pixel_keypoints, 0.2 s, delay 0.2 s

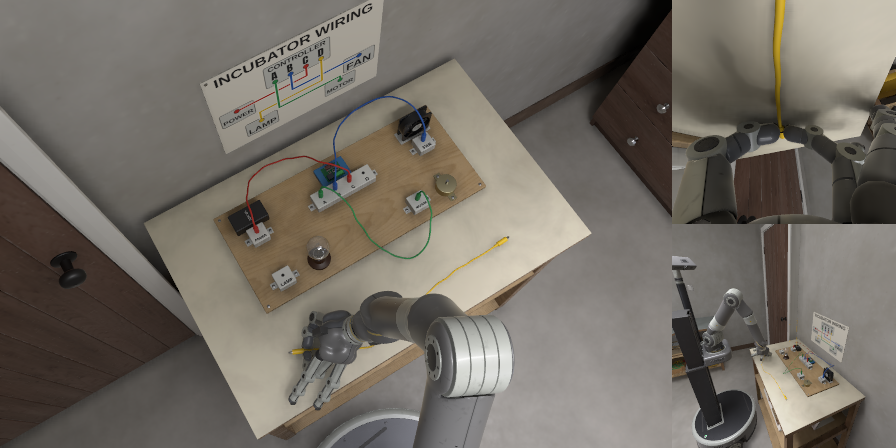R -69 288 1432, -59 39 71, 3 89 -46, 4, tips 0 -17 158, 30 114 165, 0 9 160, -30 107 171. Base. Camera 1453, 0 -35 -94

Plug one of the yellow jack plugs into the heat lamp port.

R499664481468679483468689485t500514491i500487509m500480486r500498501 B500500500
